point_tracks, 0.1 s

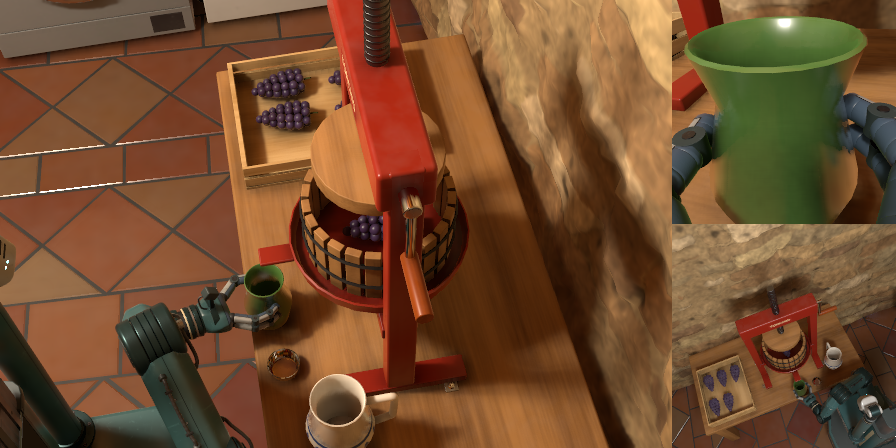R -130 130 1749, 91 -33 26, 42 74 -53, 69, tips 0 -44 123, 10 36 123, -10 42 123. Camera 2137, -4 -56 -82
0: (202.2, 317.1, 1.718)
1: (255.1, 275.4, 1.773)
2: (273.5, 313.0, 1.726)
3: (0.000, -0.044, 0.123)
4: (0.010, 0.036, 0.123)
5: (-0.010, 0.042, 0.123)

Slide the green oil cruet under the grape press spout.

0: (202.2, 317.2, 1.718)
1: (254.8, 274.9, 1.774)
2: (273.8, 313.8, 1.725)
3: (0.000, -0.046, 0.122)
4: (0.010, 0.038, 0.123)
5: (-0.010, 0.044, 0.123)
